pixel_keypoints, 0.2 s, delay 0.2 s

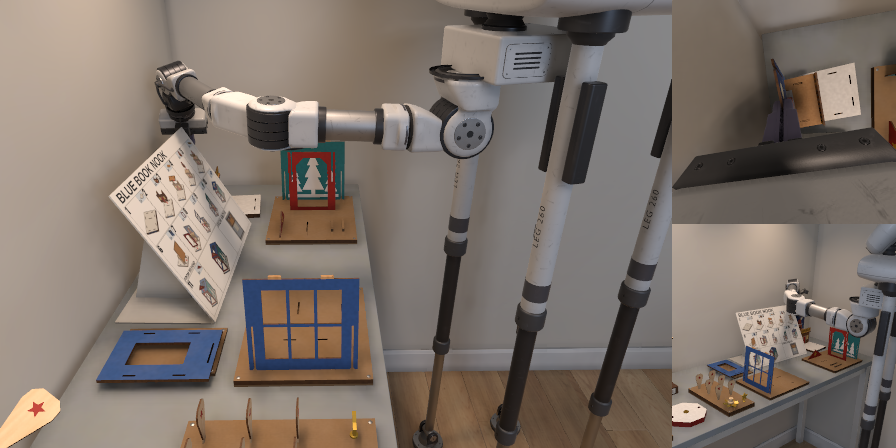R -387 -197 1344, -6 63 78, 99 -4 11, 2. Base. Camera 588, 0 -89 -45

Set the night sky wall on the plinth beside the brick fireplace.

R346337501343390500366389503 B500500500
